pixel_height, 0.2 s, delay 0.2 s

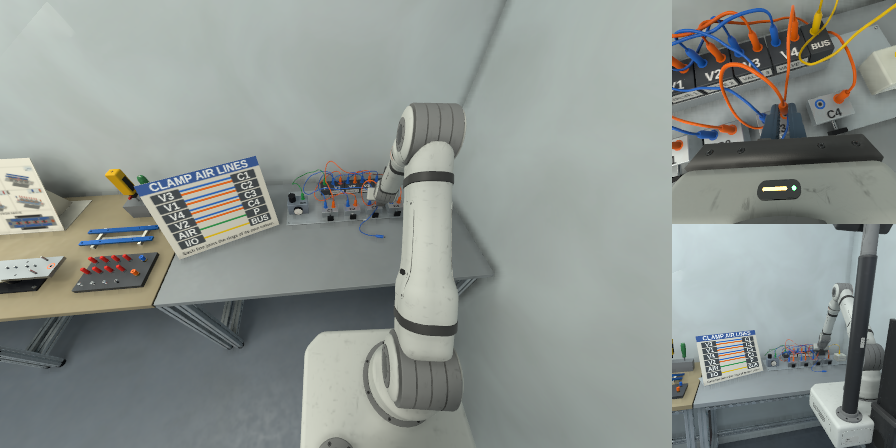R 186 668 725, 8 74 67, 99 0 -11, 12. Base. Camera 755, 0 76 65, 100 0 0

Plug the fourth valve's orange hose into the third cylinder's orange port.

R377197083501500500489 B500500500
